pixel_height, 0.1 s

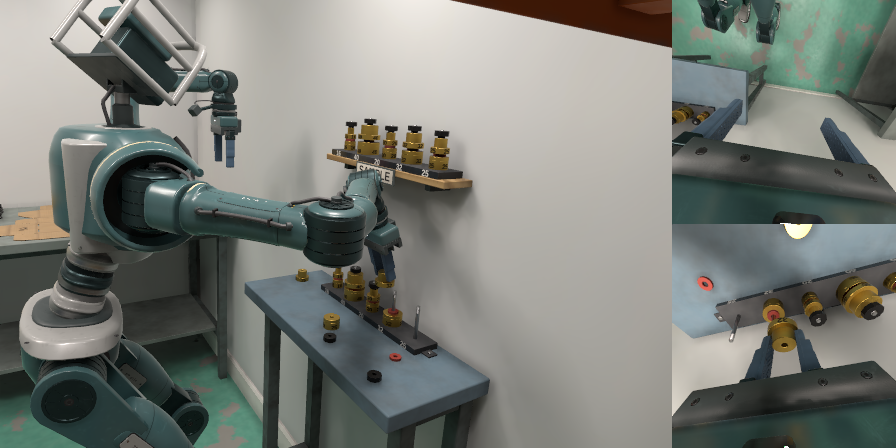R 127 361 984, 29 94 18, -52 0 85, 31. L -302 181 1327, 0 100 0, -47 0 88, 110. Base. Camera 494, 1 25 97, 100 -6 0

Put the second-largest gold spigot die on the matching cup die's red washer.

R394275128500500500470 L223159313 B500500500
